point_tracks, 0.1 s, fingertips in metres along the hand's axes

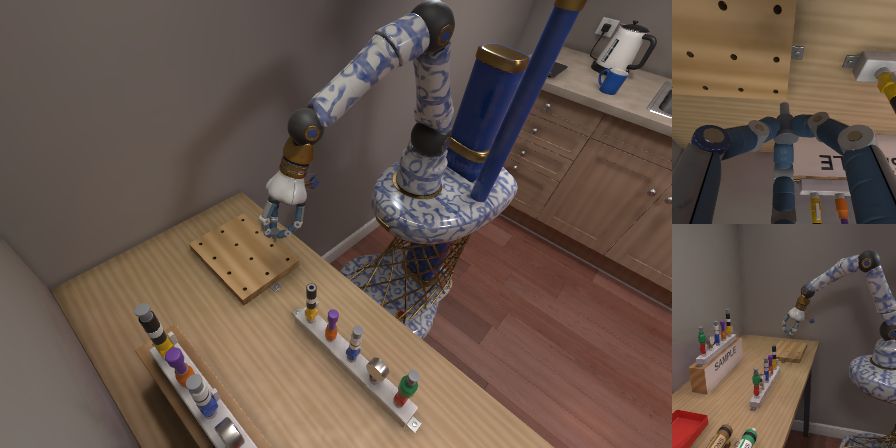R -143 15 823, -33 84 44, 37 54 -75, 12, tips 0 -12 145, 13 7 146, -13 7 146. Base. Camera 1587, 7 -70 -71
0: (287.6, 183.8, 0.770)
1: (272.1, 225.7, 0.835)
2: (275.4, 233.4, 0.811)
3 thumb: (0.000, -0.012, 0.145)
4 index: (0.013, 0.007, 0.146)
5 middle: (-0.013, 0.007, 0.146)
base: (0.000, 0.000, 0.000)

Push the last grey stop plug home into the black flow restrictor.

0: (298.5, 190.1, 0.730)
1: (282.3, 235.4, 0.789)
2: (284.9, 240.6, 0.774)
3 thumb: (0.000, 0.003, 0.137)
4 index: (-0.006, -0.003, 0.133)
5 middle: (0.007, -0.005, 0.132)
